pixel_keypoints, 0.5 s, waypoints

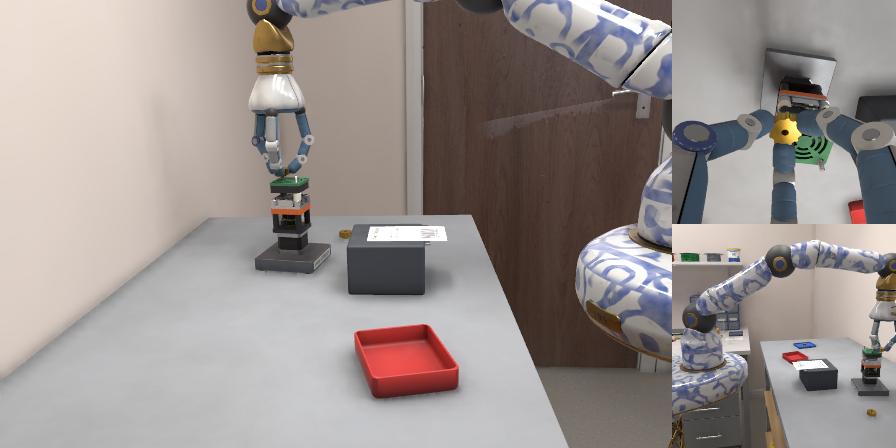R -91 -97 980, 4 97 25, 78 12 -61, 19, tips 0 -17 146, 15 10 146, -14 8 146. Base. Camera 322, -4 -96 -26

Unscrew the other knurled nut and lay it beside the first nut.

R440300500439409492452409508t499511495i488491493m513496494 B500500500
